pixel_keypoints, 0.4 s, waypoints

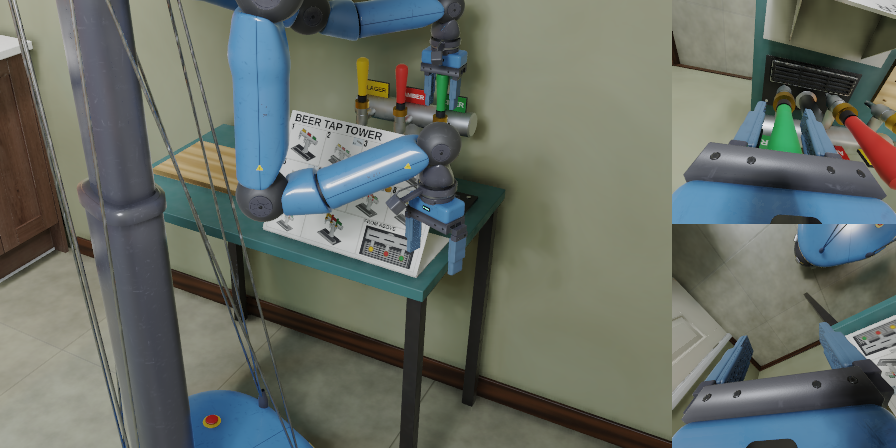R 181 57 1418, 2 86 50, -64 -37 67, 94. L 248 -289 1811, 1 87 50, -87 -24 43, 50. Base. Camera 969, -1 -86 -50

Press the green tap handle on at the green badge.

R599459500 L607241498590311499617319499 B500500500
